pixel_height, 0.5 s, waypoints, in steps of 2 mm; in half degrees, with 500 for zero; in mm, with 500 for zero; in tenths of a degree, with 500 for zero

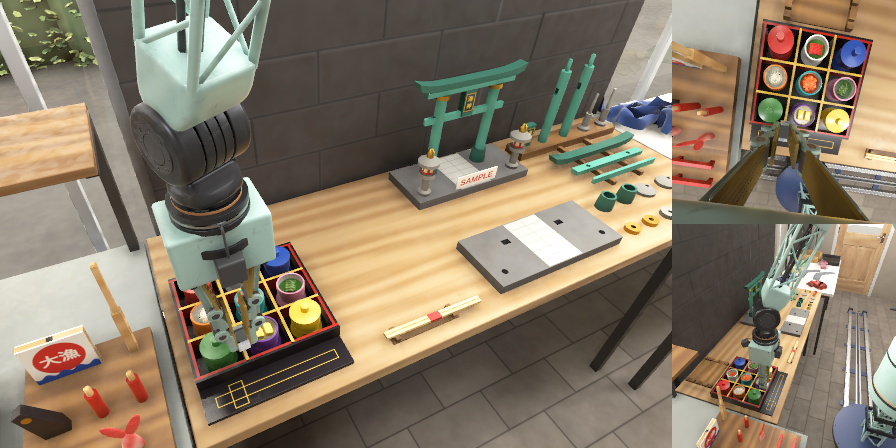R -138 563 401, 0 100 2, 89 -1 46, 17. Base. Camera 1468, 1 66 75, 100 -1 0

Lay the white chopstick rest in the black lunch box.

R233373433498503501492 B500500500
